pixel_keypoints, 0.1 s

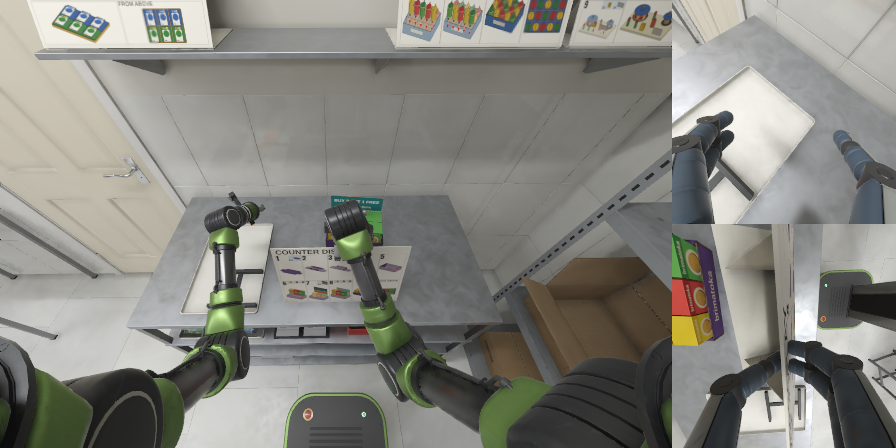R 14 85 744, -1 66 75, 6 75 -66, 0, tips 0 -4 143, 12 11 145, -12 10 146. L -338 -24 924, -34 9 93, 79 -51 34, 109, tips 0 64 146, 12 -63 147, -12 -63 147. Base. Head 0 50. Camera 1749, 0 -64 -77

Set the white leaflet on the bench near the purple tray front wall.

R503482568503521549504528547t500517491i500482491m500480490 L410483501426476503393503499t500500500i500500500m500500500 B500500500
